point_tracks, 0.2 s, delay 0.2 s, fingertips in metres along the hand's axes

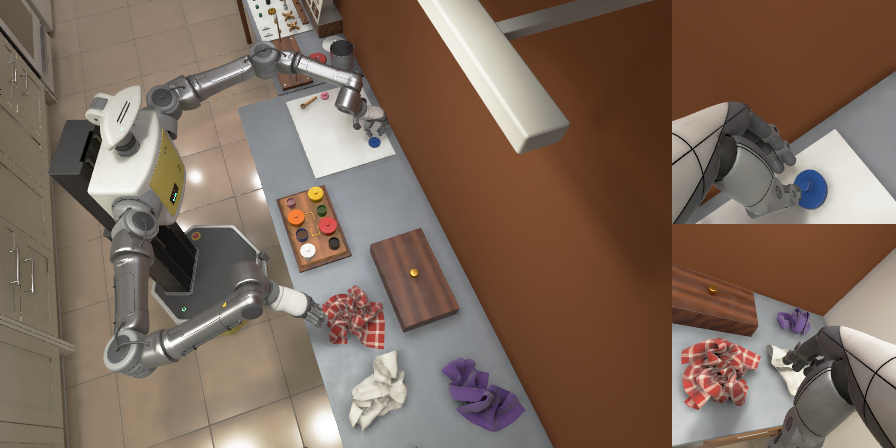R -102 242 1287, 3 46 89, 96 22 -15, 104, tips 9 -10 133, 25 112 135, 7 113 135, -11 113 131. L 155 -361 1805, 3 46 89, -94 31 -12, 21, tips 15 -32 134, 25 -69 136, 7 -69 135, -11 -44 71. Base. Camera 2366, -3 -46 -89
0: (294.1, 295.2, 1.180)
1: (278.0, 303.4, 1.296)
2: (319.9, 314.4, 1.277)
3 thumb: (0.009, -0.010, 0.133)
4 index: (0.025, 0.112, 0.135)
5 middle: (0.007, 0.113, 0.135)
6 ring: (-0.011, 0.113, 0.131)
10: (375.5, 111.2, 1.699)
11: (369.3, 133.1, 1.803)
12: (379.1, 130.2, 1.808)
13 thumb: (0.015, -0.032, 0.134)
14 index: (0.025, -0.069, 0.136)
15 middle: (0.007, -0.069, 0.135)
16 ring: (-0.011, -0.044, 0.071)
base: (0.000, 0.000, 0.000)

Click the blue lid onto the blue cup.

0: (294.0, 295.2, 1.180)
1: (278.0, 303.4, 1.296)
2: (319.8, 314.4, 1.277)
10: (375.5, 111.6, 1.698)
11: (369.2, 133.5, 1.802)
12: (379.1, 130.6, 1.807)
13 thumb: (0.016, -0.032, 0.134)
15 middle: (0.007, -0.070, 0.136)
